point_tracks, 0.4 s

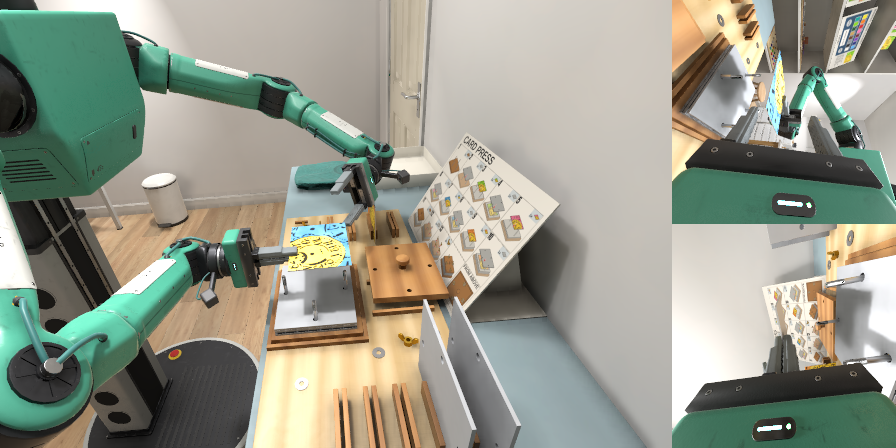R -86 58 683, 100 -9 1, 7 85 52, 1. L 15 -39 771, -46 61 -65, -32 -79 -52, 75. Base. Camera 1360, -7 -86 -51
0: (229.4, 258.7, 0.682)
1: (290.1, 248.6, 0.678)
2: (291.6, 257.3, 0.688)
10: (363.8, 176.6, 0.848)
11: (335.0, 187.2, 0.746)
12: (348.2, 222.3, 0.795)
base: (0.000, 0.000, 0.000)

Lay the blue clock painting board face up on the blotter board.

0: (228.1, 280.2, 0.705)
1: (286.8, 270.4, 0.703)
2: (288.2, 278.1, 0.713)
10: (347.6, 166.0, 0.841)
11: (314.2, 195.0, 0.769)
12: (345.7, 217.7, 0.808)
